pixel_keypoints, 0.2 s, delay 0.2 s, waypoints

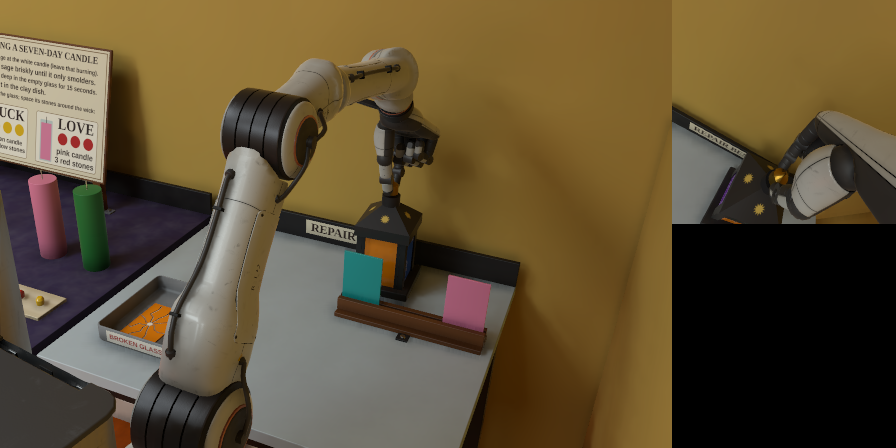R 115 -85 1428, -6 89 45, 45 -38 81, 9, tips 21 47 176, 22 90 177, 9 64 89, -15 60 80, -31 60 72. Base. Camera 1667, 4 -89 -45

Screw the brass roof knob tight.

R559355501551439505558436496t502513496i502489496m500499500r500500500l501500500 B500499500
